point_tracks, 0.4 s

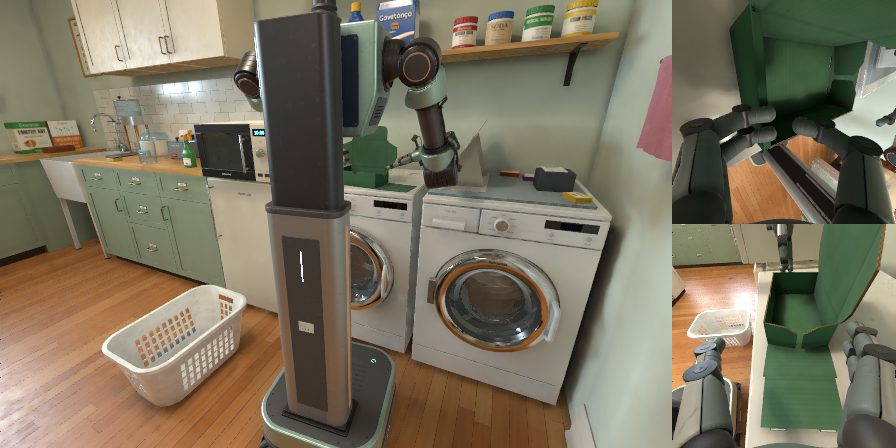R 258 -258 1340, -76 23 61, 53 -34 78, 126, tips 0 -76 145, 12 75 146, -12 75 146. L 37 -279 1495, 55 84 4, 62 -37 -69, 16, tips 0 17 130, 12 -16 130, -12 -15 130. Base. Camera 1195, -3 -94 -35
0: (420.3, 153.1, 1.266)
1: (388.0, 166.6, 1.283)
2: (400.8, 160.2, 1.397)
3: (0.000, -0.076, 0.145)
4: (0.012, 0.075, 0.146)
5: (-0.012, 0.075, 0.146)
10: (329.0, 144.2, 1.490)
11: (345.0, 163.4, 1.483)
12: (340.3, 167.1, 1.507)
13: (0.000, 0.017, 0.130)
14: (0.012, -0.016, 0.130)
15: (-0.012, -0.015, 0.130)
base: (0.000, 0.000, 0.000)

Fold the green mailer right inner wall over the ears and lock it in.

0: (418.8, 151.1, 1.268)
1: (386.2, 162.7, 1.300)
2: (403.0, 162.3, 1.400)
3: (0.000, -0.065, 0.145)
4: (0.012, 0.064, 0.146)
5: (-0.012, 0.063, 0.147)
10: (329.4, 147.3, 1.493)
11: (346.4, 165.5, 1.480)
12: (340.1, 170.6, 1.513)
14: (0.012, -0.017, 0.131)
15: (-0.012, -0.040, 0.140)
